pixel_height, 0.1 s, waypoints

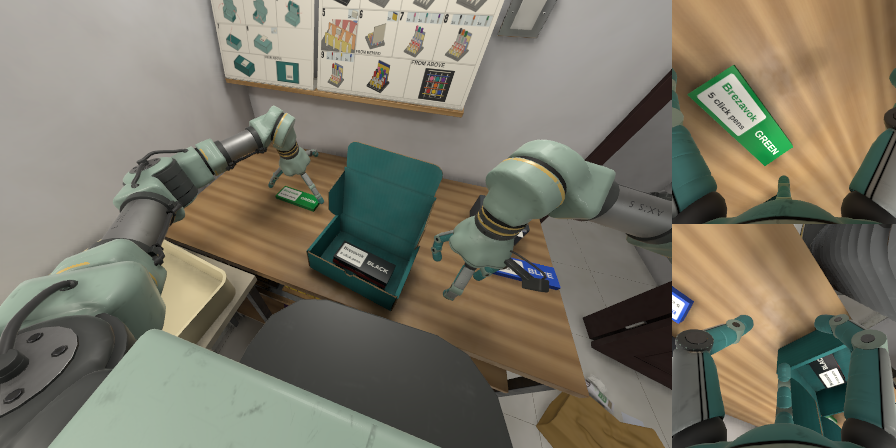R 242 411 223, 0 100 0, -100 0 5, 78, tips 0 -47 147, 41 23 147, -40 23 147. L -111 483 613, 13 95 30, 39 -33 86, 142, tips 0 108 127, 95 -55 129, -96 -56 128. Base. Head 18 49. Camera 532, 0 75 66, 100 0 0

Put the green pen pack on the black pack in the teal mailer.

R455273121500501500501t500500500i500501500m499500501 L300183054488500506500t500501499i500500500m500500500 B500500500
